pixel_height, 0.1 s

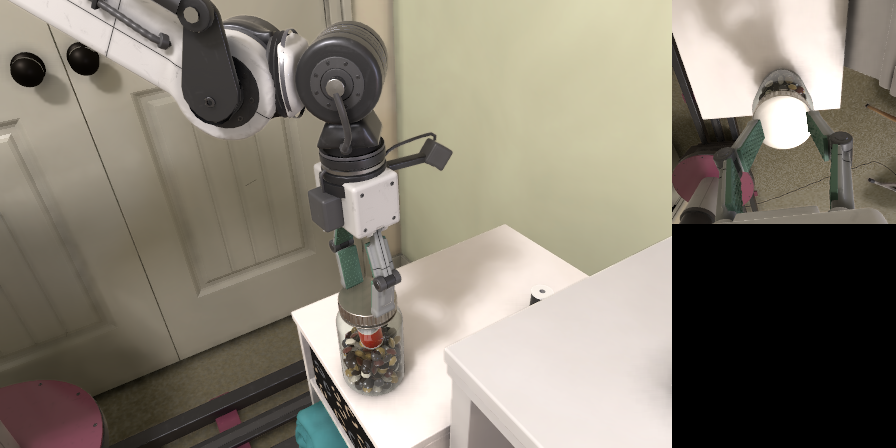R -3 369 432, 1 100 -1, 52 -1 -85, 51. Camera 509, -5 54 84, 99 10 0

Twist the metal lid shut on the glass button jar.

R367300122501502501497
